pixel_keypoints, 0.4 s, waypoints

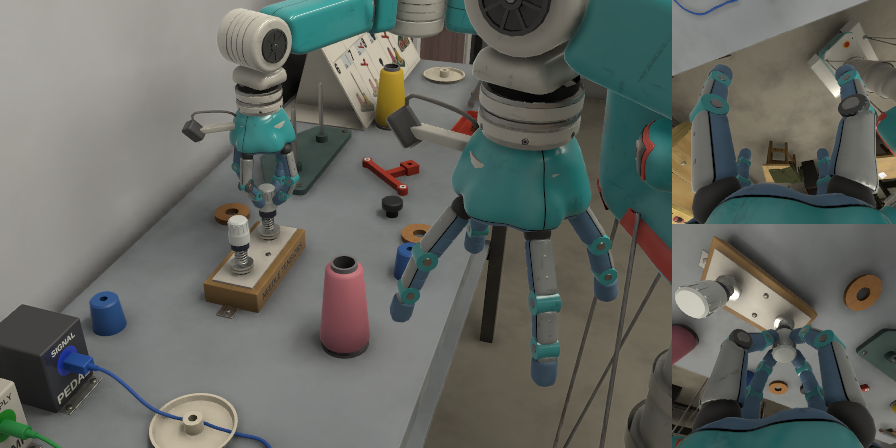R -94 -41 1014, 2 85 52, 49 -47 74, 21, tips 0 -17 123, 18 0 123, 0 17 123, -17 0 123. L 118 50 516, 2 85 52, -13 -52 85, 126, tips 0 73 123, 73 0 123, 0 -73 123, -73 0 123. Base. Camera 599, -1 -85 -52

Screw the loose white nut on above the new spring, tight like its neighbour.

R424332499433466494429441505t500495500i505500500m500505500r495500500 L687372500 B500500500
